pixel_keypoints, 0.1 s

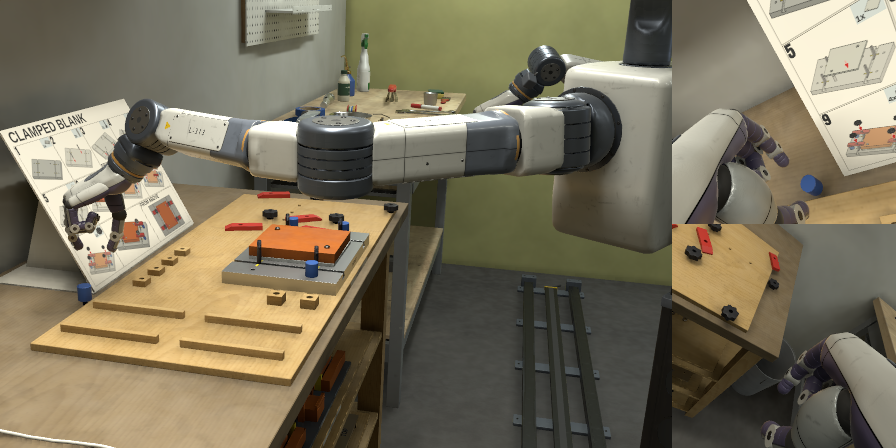R 340 -172 1768, -7 95 29, -93 -17 33, 17, tips 15 25 124, 15 69 125, 6 43 74, -10 41 66, -22 39 59. L -380 30 1228, -6 94 34, 100 5 3, 22, tips 16 -21 124, 15 -72 125, 7 -43 74, -10 -40 66, -22 -39 59. Base. Camera 494, 3 -96 -29

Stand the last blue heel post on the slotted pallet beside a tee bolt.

R654307500654386500642384499t501500500i500499500m500500500r500501500l501500499 L247430506263542501233539500t500500500i500500500m500500500r500500499l500500500 B500500500
